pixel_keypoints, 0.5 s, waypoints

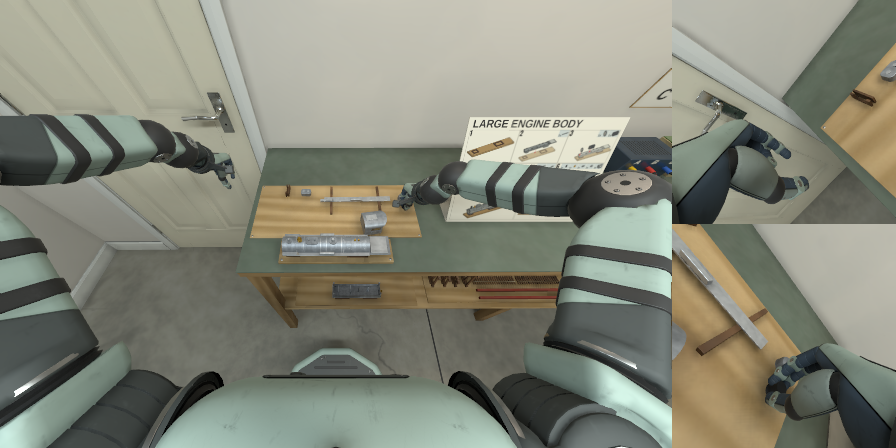R 227 -61 743, 1 57 82, 0 -82 57, 5, tips 12 31 104, 21 47 106, 5 49 105, -8 34 52. L -306 -127 658, 0 58 82, 0 82 -58, 16, tips 12 -19 105, 12 -60 105, 5 -36 62, -9 -34 56. Base. Head 0 55. Camera 1453, 0 -57 -82

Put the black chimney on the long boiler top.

R579426485569470491568465484t501510497i499495498m500496499r500500497 L376380501393439505395429497t500500500i500500500m500500499r500500500 B500500500 E498498
